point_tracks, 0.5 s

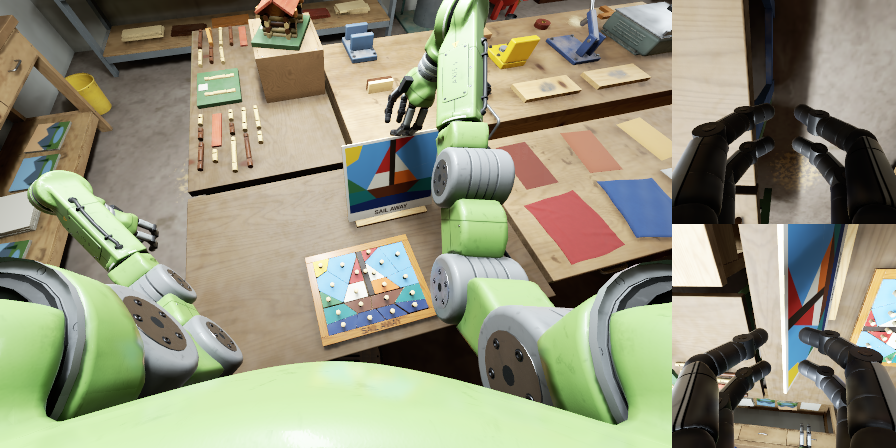R 165 -269 685, -26 42 87, 25 90 -36, 28, tips 18 -22 147, 18 22 147, -18 22 146, -18 -22 147. L -552 57 732, 1 47 88, -97 23 -12, 18, tips 18 17 146, 18 -17 147, -18 -17 146, -18 17 147. Base. Head 0 62. Camera 783, 0 -47 -88
0: (420.6, 84.0, 0.580)
1: (393.2, 117.0, 0.693)
2: (399.1, 130.6, 0.676)
3: (0.018, -0.022, 0.147)
4: (0.018, 0.022, 0.147)
5: (-0.018, 0.022, 0.146)
6: (-0.018, -0.022, 0.147)
10: (111.5, 223.2, 0.626)
11: (137.2, 244.2, 0.730)
12: (150.9, 241.2, 0.734)
13: (0.018, 0.017, 0.146)
14: (0.018, -0.017, 0.147)
15: (-0.018, -0.017, 0.146)
16: (-0.018, 0.017, 0.147)
base: (0.000, 0.000, 0.000)
head: (0.005, 1.081)

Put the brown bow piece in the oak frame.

0: (421.3, 84.0, 0.580)
1: (393.7, 116.9, 0.693)
2: (399.6, 130.5, 0.676)
10: (111.6, 222.6, 0.625)
11: (136.9, 243.7, 0.729)
12: (150.7, 240.7, 0.734)
14: (0.018, -0.016, 0.146)
15: (-0.018, -0.016, 0.147)
16: (-0.018, 0.016, 0.147)
head: (0.007, 1.079)
